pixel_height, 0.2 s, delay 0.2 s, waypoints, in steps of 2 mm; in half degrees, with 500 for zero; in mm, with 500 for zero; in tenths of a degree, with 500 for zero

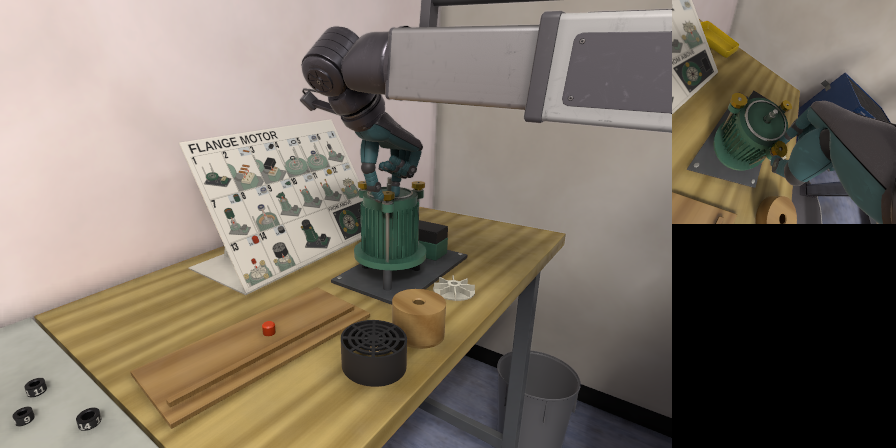R 77 187 688, -1 100 0, 80 0 60, 3, tips 15 31 121, 15 67 122, 7 32 70, -8 28 66, -16 31 57. Base. Camera 1194, -1 33 94, 100 4 0

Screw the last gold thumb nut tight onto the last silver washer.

R382190505498500502501t501498500i500498500m500499501r500500499l499500500 B501500500
